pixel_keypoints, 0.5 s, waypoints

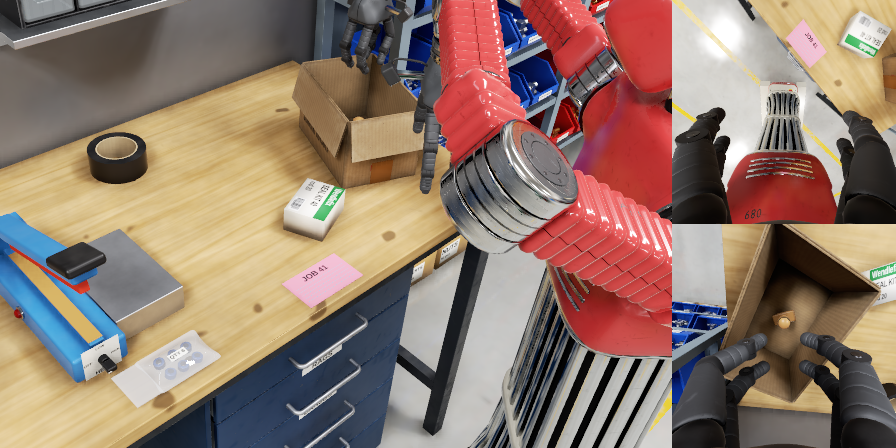R 60 -331 1531, -7 77 63, -60 47 -64, 36, tips 19 -26 147, 18 26 147, -18 26 147, -18 -26 146. L 140 -100 1080, -7 77 63, 1 -63 77, 126, tips 18 74 147, 18 -74 147, -18 -74 147, -18 74 147. Camera 928, 7 -77 -63

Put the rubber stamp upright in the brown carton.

done
